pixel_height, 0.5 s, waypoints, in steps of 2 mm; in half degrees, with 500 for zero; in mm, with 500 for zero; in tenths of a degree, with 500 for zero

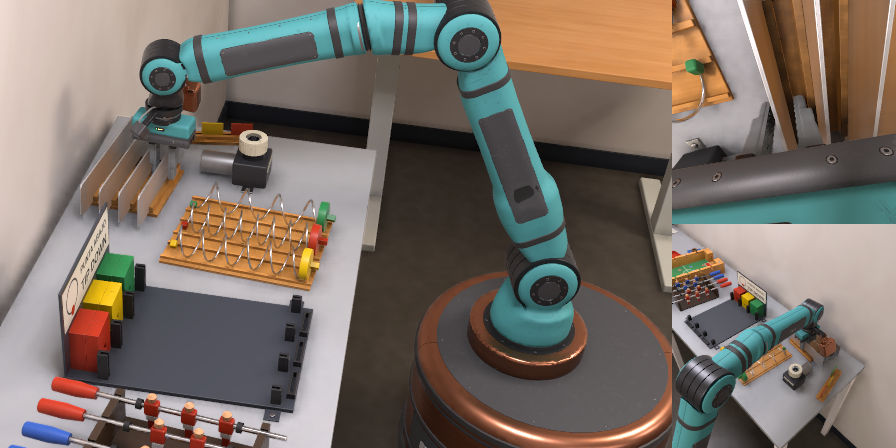R -232 1166 1780, -1 100 0, -98 -1 20, 23. Base. Camera 2013, 5 58 81, 100 -9 0

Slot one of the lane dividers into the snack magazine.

R163168425500501500477 B500500500
